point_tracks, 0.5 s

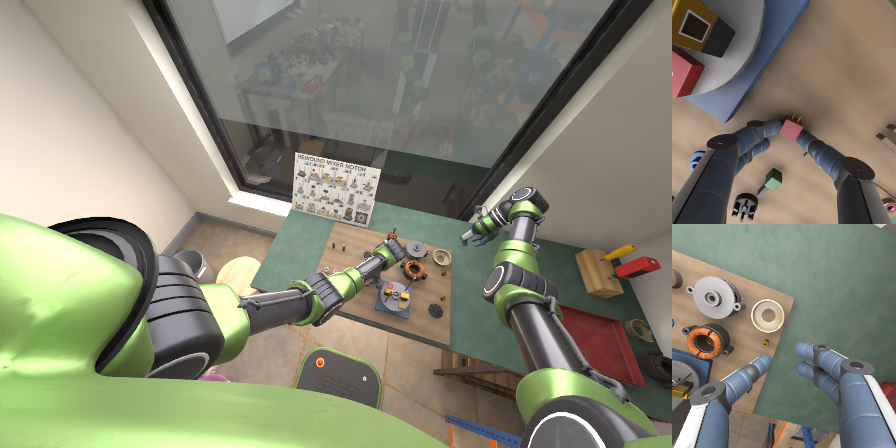R 519 71 861, 2 56 83, 99 -13 6, 25, tips 0 -21 146, 12 20 147, -12 20 147. L 135 241 964, 1 57 82, -96 22 -15, 22, tips 0 22 147, 12 -11 147, -12 -22 147. Base. Camera 961, 0 -57 -82
0: (486.9, 223.9, 0.762)
1: (464.6, 242.1, 0.860)
2: (475.6, 240.6, 0.863)
3: (0.000, -0.021, 0.146)
4: (0.012, 0.020, 0.147)
5: (-0.012, 0.020, 0.147)
10: (369.7, 267.6, 0.866)
11: (361.8, 280.2, 0.961)
12: (370.9, 277.7, 0.967)
13: (0.000, 0.022, 0.147)
14: (0.012, -0.011, 0.147)
15: (-0.012, -0.022, 0.147)
base: (0.000, 0.000, 0.000)

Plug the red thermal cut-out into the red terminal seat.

0: (486.9, 223.8, 0.763)
1: (464.5, 242.1, 0.861)
2: (475.6, 240.5, 0.864)
4: (0.012, 0.020, 0.146)
5: (-0.012, 0.020, 0.146)
10: (370.0, 266.9, 0.859)
11: (364.0, 279.1, 0.956)
12: (369.9, 277.5, 0.960)
13: (0.000, 0.018, 0.146)
14: (0.012, -0.008, 0.145)
15: (-0.012, -0.023, 0.147)
